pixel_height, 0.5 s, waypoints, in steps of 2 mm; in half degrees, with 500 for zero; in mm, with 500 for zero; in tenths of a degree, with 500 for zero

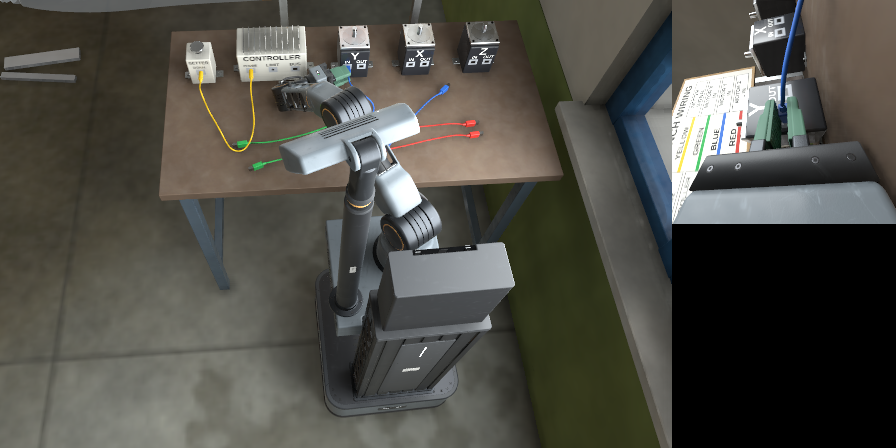R 59 1263 1134, 89 0 46, 1 100 -1, 12. Base. Camera 2163, 2 89 45, 100 -3 0

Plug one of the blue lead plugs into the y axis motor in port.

R343074450500499500515 B500500500
